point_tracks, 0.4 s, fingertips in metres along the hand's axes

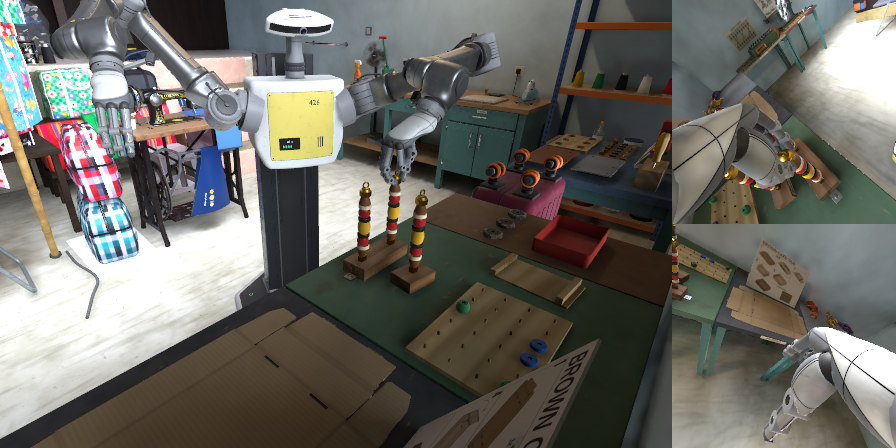R -448 -174 847, -1 89 45, 35 42 -84, 104, tips 9 -10 133, 25 112 135, 7 113 135, -11 113 131. L 139 -108 903, -1 90 45, 84 -23 49, 15, tips 16 -35 134, 26 -66 135, 6 -66 135, -11 -46 60. Base. Camera 1305, 1 -90 -44
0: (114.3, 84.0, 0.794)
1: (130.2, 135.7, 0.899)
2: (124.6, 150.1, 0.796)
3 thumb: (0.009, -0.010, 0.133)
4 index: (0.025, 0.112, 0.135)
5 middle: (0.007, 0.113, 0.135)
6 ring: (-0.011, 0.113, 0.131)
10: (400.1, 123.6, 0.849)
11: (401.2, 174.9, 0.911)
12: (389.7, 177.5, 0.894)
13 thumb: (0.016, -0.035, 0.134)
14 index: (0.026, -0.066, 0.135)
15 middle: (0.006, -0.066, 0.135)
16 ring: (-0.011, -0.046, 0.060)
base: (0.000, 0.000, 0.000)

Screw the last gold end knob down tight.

0: (114.3, 84.0, 0.793)
1: (130.2, 135.6, 0.899)
2: (124.7, 150.2, 0.796)
10: (400.2, 123.6, 0.849)
11: (399.7, 175.8, 0.905)
12: (391.6, 176.5, 0.900)
13 thumb: (0.017, -0.064, 0.122)
14 index: (0.023, -0.051, 0.129)
15 middle: (0.006, -0.051, 0.128)
